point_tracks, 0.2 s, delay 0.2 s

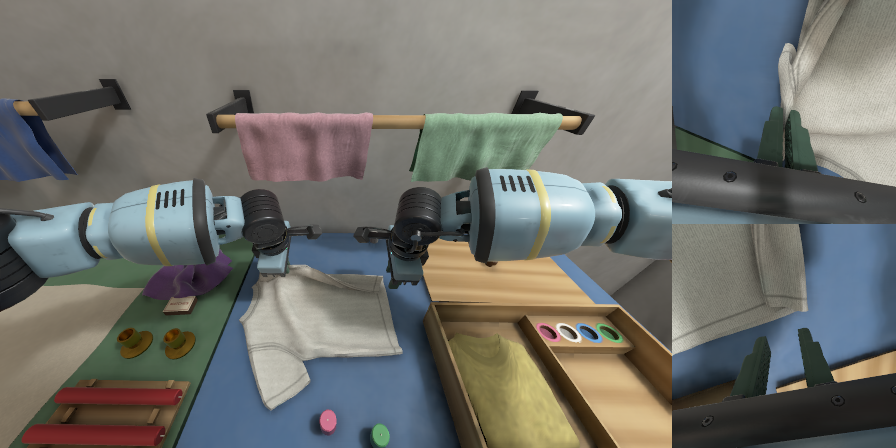R 131 121 517, 0 64 77, 2 -77 64, 29. L -126 106 553, 0 57 82, -1 82 -57, 5. Base. Head 0 38. Camera 480, 0 -79 -61
0: (404.2, 246.3, 0.425)
1: (393.2, 285.7, 0.501)
2: (390.2, 266.0, 0.532)
10: (272.6, 241.5, 0.455)
11: (283.2, 270.6, 0.546)
12: (284.6, 261.3, 0.560)
base: (0.000, 0.000, 0.000)
head: (0.001, 0.662)

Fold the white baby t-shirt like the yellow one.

0: (404.1, 246.2, 0.424)
1: (393.2, 285.6, 0.501)
2: (390.1, 266.0, 0.532)
10: (267.4, 240.3, 0.417)
11: (281.3, 261.1, 0.523)
12: (282.4, 250.0, 0.533)
head: (0.001, 0.663)
